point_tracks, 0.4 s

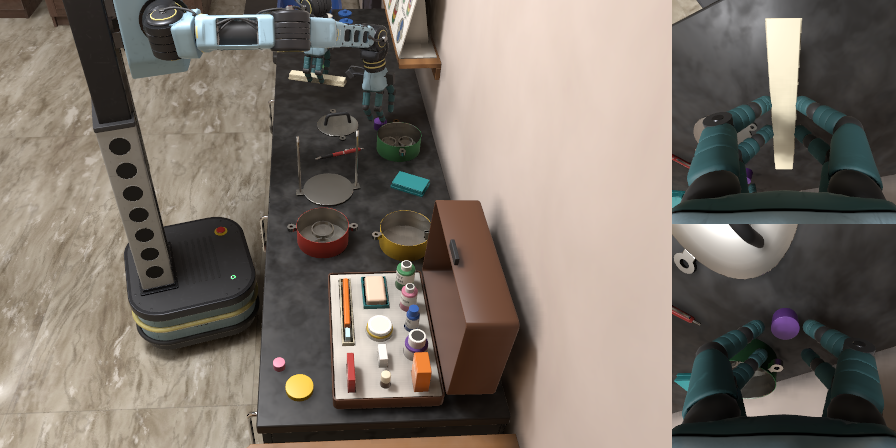R 126 -318 1769, 15 78 61, 46 -60 66, 39, tips 19 -28 131, 19 28 131, -19 28 131, -19 -28 131. L -55 -446 1870, 1 74 68, 29 -65 70, 20, tips 19 18 130, 19 -18 131, -19 -18 130, -19 18 130. Base. Camera 1013, 0 -74 -68
0: (374.8, 71.9, 1.696)
1: (375.2, 116.1, 1.750)
2: (383.7, 106.1, 1.789)
3: (0.019, -0.028, 0.131)
4: (0.019, 0.028, 0.131)
5: (-0.019, 0.028, 0.131)
6: (-0.019, -0.028, 0.131)
10: (315.6, 37.0, 1.789)
11: (318.7, 71.4, 1.884)
12: (314.6, 77.7, 1.856)
13: (0.019, 0.018, 0.130)
14: (0.019, -0.018, 0.131)
15: (-0.019, -0.018, 0.130)
16: (-0.019, 0.018, 0.130)
base: (0.000, 0.000, 0.000)

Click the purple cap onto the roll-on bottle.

0: (374.8, 71.7, 1.697)
1: (375.2, 115.9, 1.750)
2: (383.7, 106.0, 1.789)
6: (-0.019, -0.027, 0.131)
10: (311.1, 26.2, 1.761)
11: (314.7, 63.2, 1.849)
12: (309.5, 66.5, 1.834)
13: (0.019, 0.008, 0.127)
14: (0.019, -0.003, 0.125)
15: (-0.019, -0.004, 0.125)
16: (-0.019, 0.003, 0.125)
